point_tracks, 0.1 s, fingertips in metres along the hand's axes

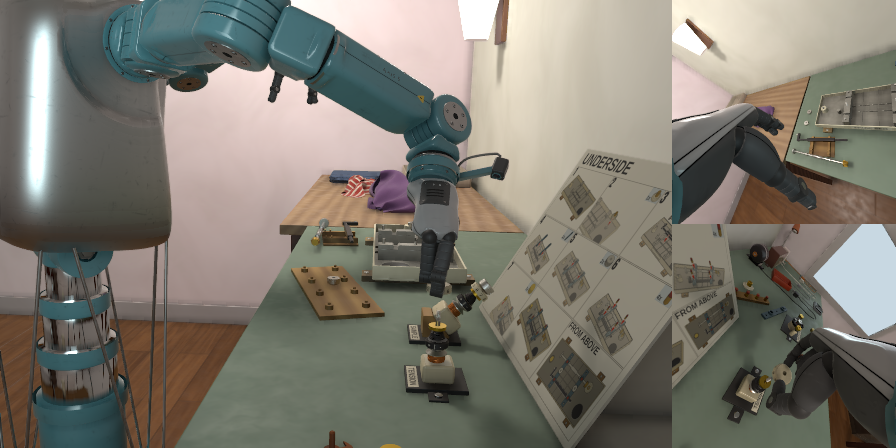R 121 85 723, -2 98 19, -21 19 -96, 13, tips 17 27 106, 18 66 108, 7 44 63. L -94 -279 1331, -2 98 19, -72 12 -69, 96, tips 15 12 123, 21 -106 124, 4 -106 125. Base. Camera 332, 2 -98 -19
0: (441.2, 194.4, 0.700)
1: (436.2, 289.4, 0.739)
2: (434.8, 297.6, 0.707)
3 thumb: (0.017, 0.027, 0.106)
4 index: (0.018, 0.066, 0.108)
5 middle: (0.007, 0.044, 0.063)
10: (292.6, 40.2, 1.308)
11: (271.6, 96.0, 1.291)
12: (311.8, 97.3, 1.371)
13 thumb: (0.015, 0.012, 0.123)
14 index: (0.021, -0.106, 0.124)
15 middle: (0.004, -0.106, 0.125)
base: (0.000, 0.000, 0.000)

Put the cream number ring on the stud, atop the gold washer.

0: (442.6, 196.8, 0.698)
1: (437.4, 293.4, 0.731)
2: (436.5, 298.5, 0.712)
3 thumb: (0.017, 0.030, 0.105)
4 index: (0.018, 0.060, 0.106)
